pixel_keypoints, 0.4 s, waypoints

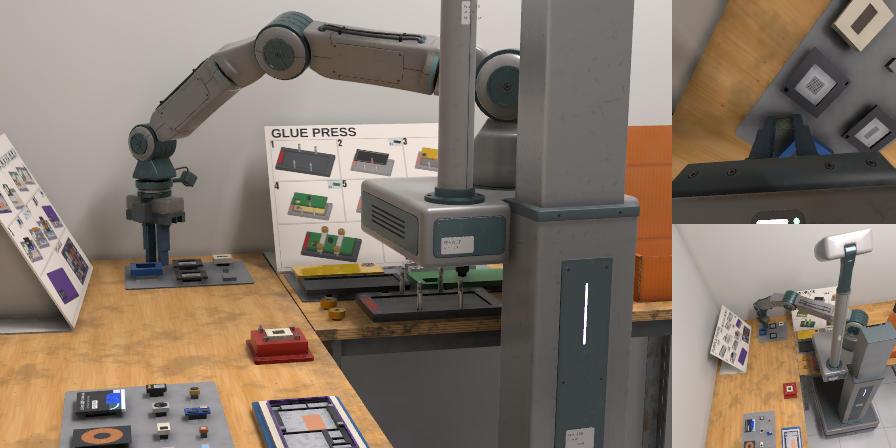R -341 66 2016, 1 98 19, 82 10 -57, 21. Base. Camera 460, 0 -98 -18

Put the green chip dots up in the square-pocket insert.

R319464501314555501329559501 B500500500
